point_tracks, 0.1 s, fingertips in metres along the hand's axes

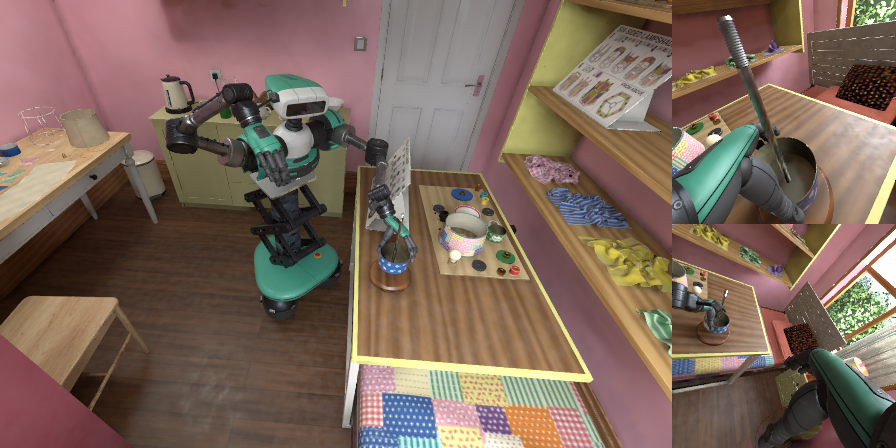R -180 -150 915, -3 77 64, 70 48 -53, 96, tips 15 -12 123, 21 106 124, 4 106 125, -13 107 122, -28 104 102. L 203 108 1129, -18 95 26, -88 -28 38, 96, tips 9 8 123, 21 -117 117, 3 -107 122, -15 -102 121, -28 -115 95. Base. Camera 1705, 3 -77 -64
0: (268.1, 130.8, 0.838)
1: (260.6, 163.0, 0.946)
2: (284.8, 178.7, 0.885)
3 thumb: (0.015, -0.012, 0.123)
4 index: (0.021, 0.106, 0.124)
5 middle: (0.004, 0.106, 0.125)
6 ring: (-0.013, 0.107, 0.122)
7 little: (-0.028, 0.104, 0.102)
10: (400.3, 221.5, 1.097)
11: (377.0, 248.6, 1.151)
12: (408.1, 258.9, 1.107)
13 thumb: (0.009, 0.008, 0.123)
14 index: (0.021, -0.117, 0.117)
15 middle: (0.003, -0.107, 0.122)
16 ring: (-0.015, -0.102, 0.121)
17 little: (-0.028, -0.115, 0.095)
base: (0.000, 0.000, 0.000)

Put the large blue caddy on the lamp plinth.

0: (268.1, 130.7, 0.839)
1: (260.6, 162.9, 0.946)
2: (284.8, 178.6, 0.885)
10: (398.7, 229.3, 1.121)
11: (376.7, 255.8, 1.174)
12: (405.6, 265.6, 1.132)
13 thumb: (0.007, -0.002, 0.125)
15 middle: (0.004, -0.099, 0.123)
16 ring: (-0.014, -0.096, 0.122)
